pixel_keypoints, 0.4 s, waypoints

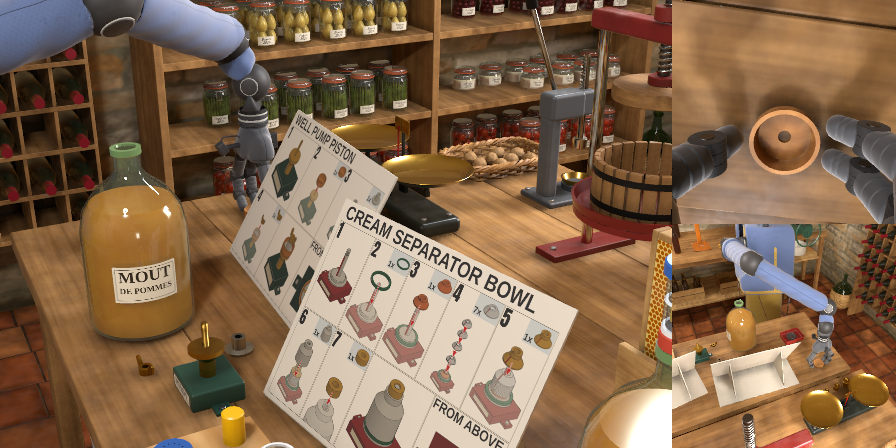R -164 -37 1951, 2 92 38, -49 -32 81, 66, tips 0 -45 176, 15 43 178, -15 43 178. Base. Camera 729, -2 -92 -38

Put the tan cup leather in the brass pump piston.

R418391500429481502414464498t500507500i500494500m500494500
